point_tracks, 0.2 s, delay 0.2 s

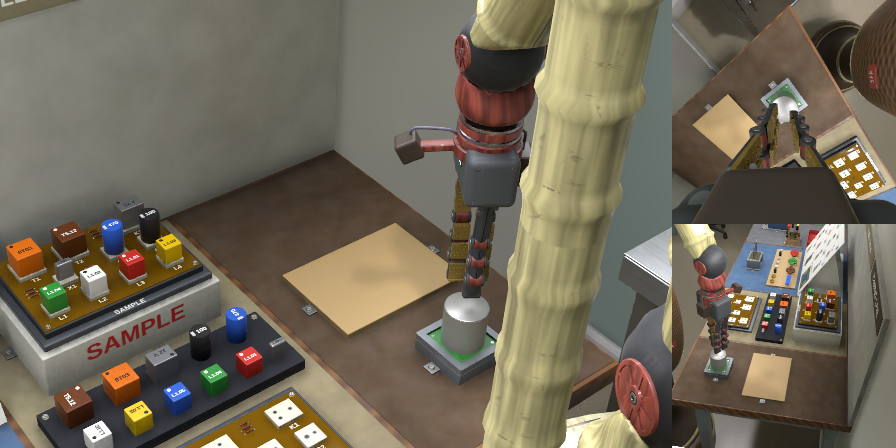R 147 54 1223, -3 79 61, 5 61 -79, 18. Camera 1744, 3 -79 -61
0: (481.6, 183.3, 1.150)
1: (467.2, 261.6, 1.238)
2: (472.2, 284.0, 1.208)

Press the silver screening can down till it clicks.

0: (487.3, 137.9, 1.117)
1: (468.8, 207.9, 1.225)
2: (481.2, 258.9, 1.155)
